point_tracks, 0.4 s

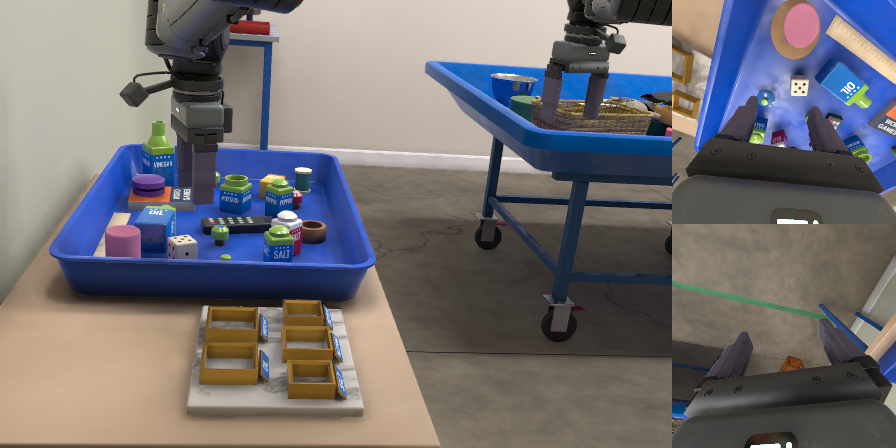R 419 -199 1356, -7 94 33, -87 10 -48, 94. L -195 -52 1051, -8 94 33, -41 -33 85, 70. Base. Camera 441, 8 -94 -33
0: (581.6, 43.0, 1.316)
1: (592.0, 110.5, 1.383)
2: (545.7, 112.3, 1.328)
10: (195.8, 99.4, 1.011)
11: (186.4, 176.5, 1.089)
12: (203.1, 195.4, 1.012)
base: (0.000, 0.000, 0.000)

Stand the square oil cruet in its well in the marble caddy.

0: (581.5, 42.6, 1.316)
1: (591.8, 110.1, 1.383)
2: (545.5, 111.9, 1.329)
10: (196.1, 99.3, 1.012)
11: (186.6, 176.4, 1.089)
12: (203.3, 195.2, 1.013)
base: (0.086, -0.086, 0.227)
